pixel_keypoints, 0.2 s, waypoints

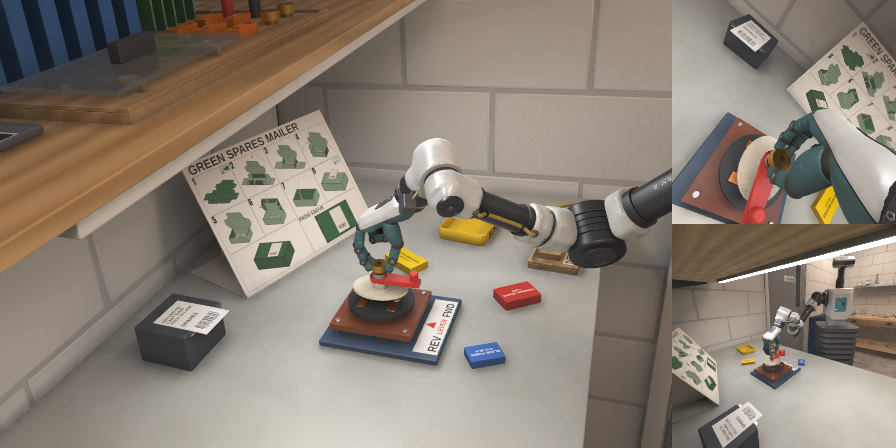R 80 72 1248, 8 89 45, -91 -12 39, 20, tips 19 29 124, 23 65 125, 5 64 125, -10 40 61, -21 40 55. Base. Camera 1620, -8 -89 -45

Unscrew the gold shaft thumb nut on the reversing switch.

R539469501549557506536558493t498531487i498482494m501486494r500501496l500500497 B500500500
